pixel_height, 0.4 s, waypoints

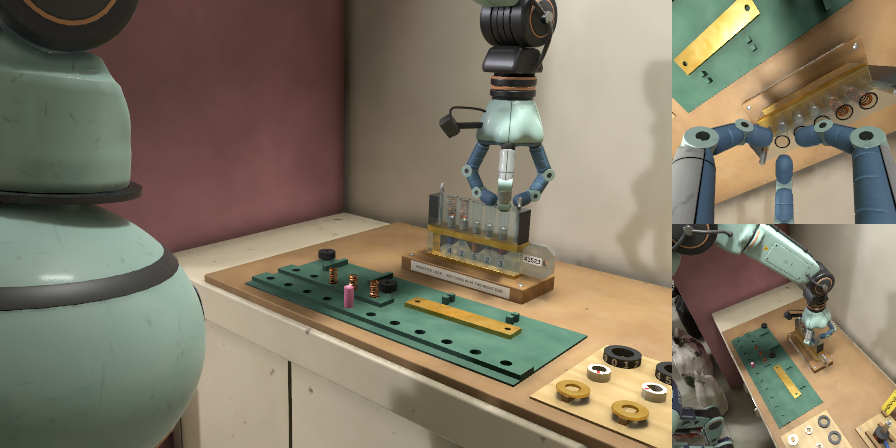R 235 226 933, 0 100 0, 26 0 96, 26, tips 0 -21 133, 18 10 133, -18 11 132. Base. Camera 341, 0 26 97, 100 -1 0

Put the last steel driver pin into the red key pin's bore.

R494192136500500500507t500497500i504503500m497502501 B500500500
